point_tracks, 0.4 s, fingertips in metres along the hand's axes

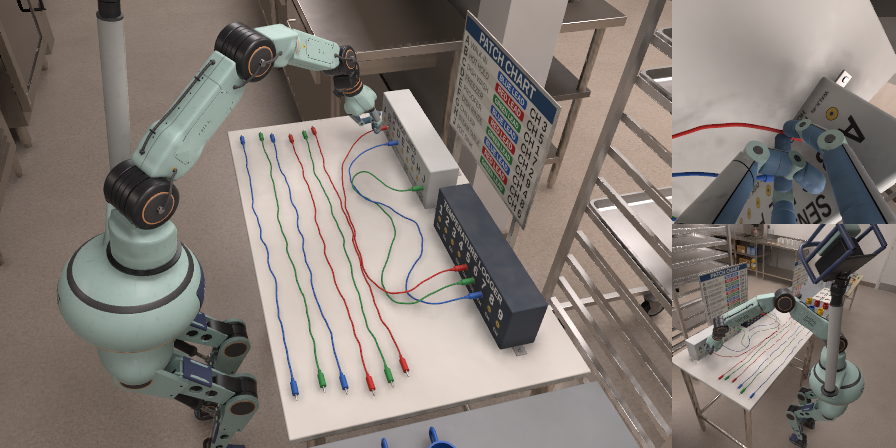R 110 -279 1737, 41 59 70, 88 -46 -13, 14, tips 0 28 101, 8 3 147, -8 3 148. Base. Camera 1037, 0 -73 -68
0: (356.9, 96.7, 1.653)
1: (367.5, 129.8, 1.739)
2: (378.1, 124.1, 1.735)
3 thumb: (0.000, 0.028, 0.101)
4 index: (0.008, 0.003, 0.147)
5 middle: (-0.008, 0.003, 0.148)
base: (0.000, 0.000, 0.000)

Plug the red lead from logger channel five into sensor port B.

0: (356.8, 96.3, 1.653)
1: (368.1, 129.2, 1.739)
2: (377.5, 124.1, 1.735)
4 index: (-0.007, 0.003, 0.139)
5 middle: (0.004, 0.003, 0.141)
